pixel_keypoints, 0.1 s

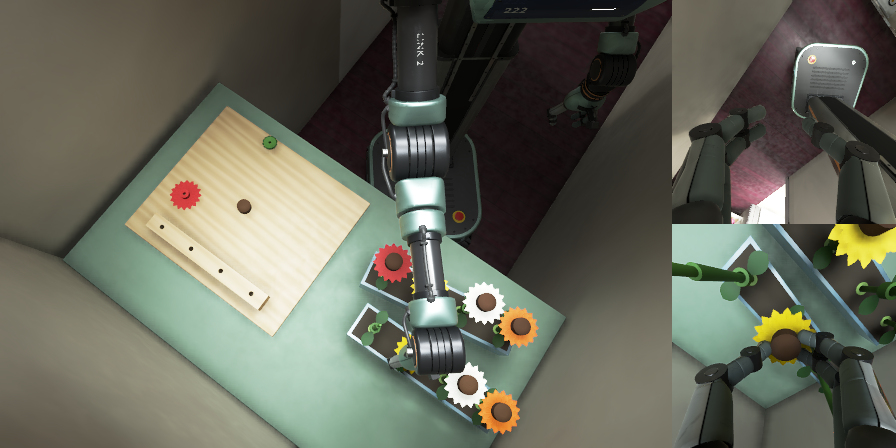R 155 255 953, 2 28 96, 94 -32 8, 26, tips 0 -21 145, 12 23 146, -12 21 147. L 598 -271 1271, 2 26 97, -100 4 1, 39, tips 0 29 145, 12 -28 147, -12 -28 147. Base. Camera 1168, 1 -25 -97

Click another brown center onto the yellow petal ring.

R587690500566699500590685500t500498500i500504500m500504500 L748309500713345500739344500t500501501i500500500m500500500 B500500500
